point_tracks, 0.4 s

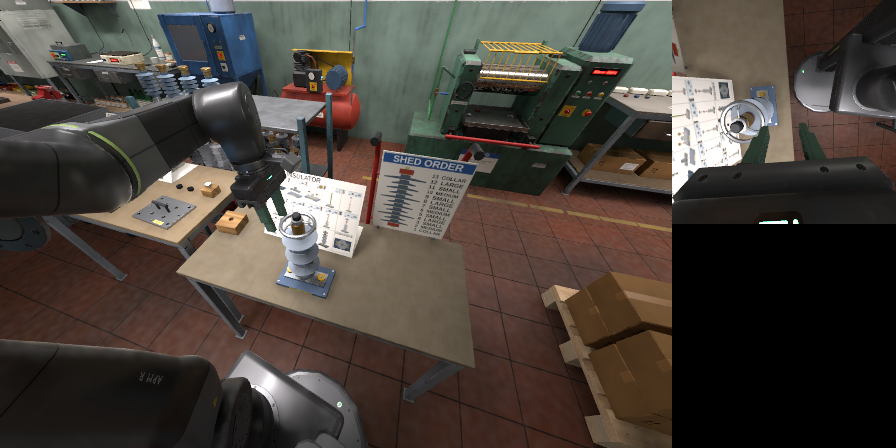R -134 -12 501, 14 73 67, -30 68 -67, 42. Base. Head -62 45. Camera 763, 0 -71 -71
0: (255.1, 170.1, 0.420)
1: (281.5, 208.9, 0.522)
2: (268.4, 227.1, 0.480)
base: (0.000, 0.000, 0.000)
head: (-1.089, 0.784)

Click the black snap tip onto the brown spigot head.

0: (253.9, 170.7, 0.417)
1: (280.7, 209.8, 0.518)
2: (267.4, 228.3, 0.476)
